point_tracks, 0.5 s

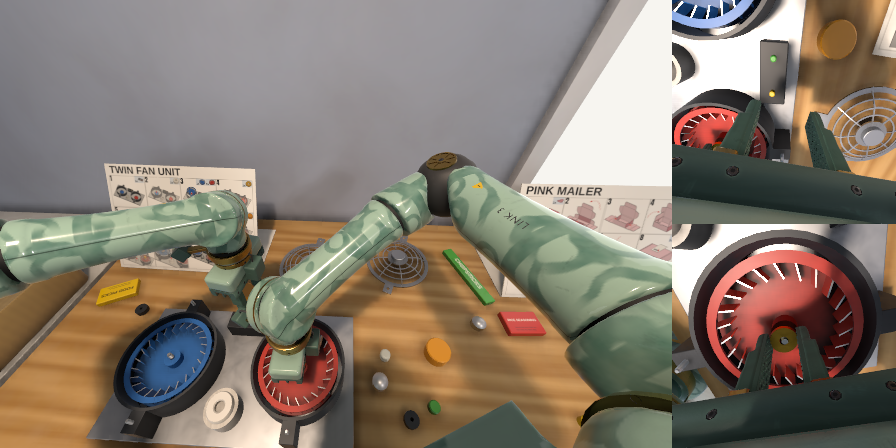R -73 265 463, -1 74 67, 5 -67 74, 27. L -179 144 499, 0 74 67, 21 -66 72, 48. Base. Camera 1384, 0 -74 -67
0: (289.7, 333.6, 0.382)
1: (295.2, 373.9, 0.446)
2: (299.1, 347.4, 0.481)
10: (232.6, 254.7, 0.418)
11: (256.5, 278.5, 0.524)
12: (241.1, 307.1, 0.474)
base: (0.000, 0.000, 0.000)

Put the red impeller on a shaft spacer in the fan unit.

0: (290.7, 336.0, 0.389)
1: (295.1, 381.6, 0.445)
2: (300.6, 344.2, 0.494)
10: (232.6, 254.7, 0.418)
11: (256.5, 278.6, 0.524)
12: (241.1, 307.1, 0.474)
